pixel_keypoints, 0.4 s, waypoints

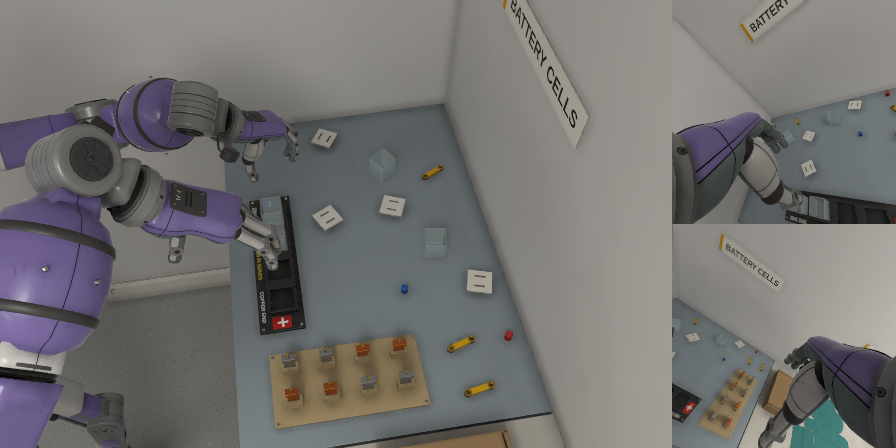R -139 32 761, 4 58 82, 99 -11 3, 96, tips 15 -12 123, 21 106 124, 4 106 125, -13 107 122. L -114 -106 1106, 4 57 82, -77 54 -34, 63, tips 15 -8 124, 24 -86 126, 6 -86 125, -10 -40 66. Base. Camera 1179, -4 -58 -82

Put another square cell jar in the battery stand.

R367444501341543501434527501 L428337501417428500456390501t500500500i500500500m500500500r500500499 B546533503
